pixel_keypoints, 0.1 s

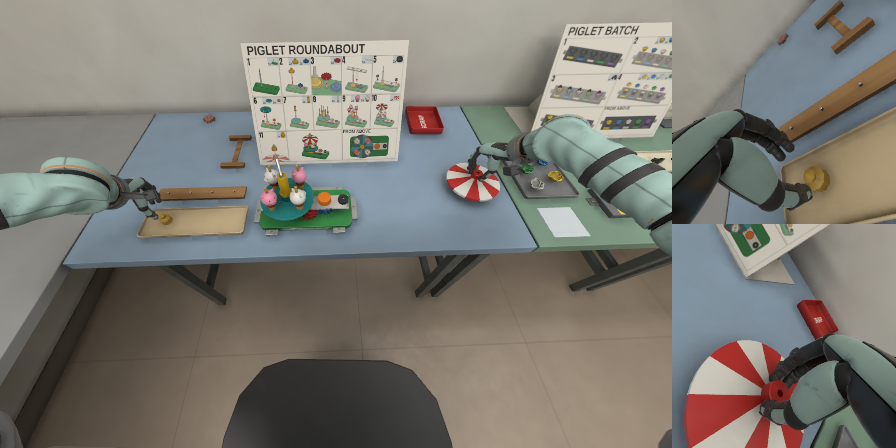R 377 -136 639, 4 53 85, -36 -78 51, 18, tips 13 23 104, 21 52 105, 6 55 106. L -433 -39 570, -3 55 83, 38 78 -50, 35, tips 12 -15 105, 20 -63 105, 5 -64 105. Base. Head 1 46. Camera 518, 0 -54 -84

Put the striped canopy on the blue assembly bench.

R662368505641428511635420498t500509498i499497500m500493498 L282419500319489497319459503t500501500i500500500m500500500 B500500500
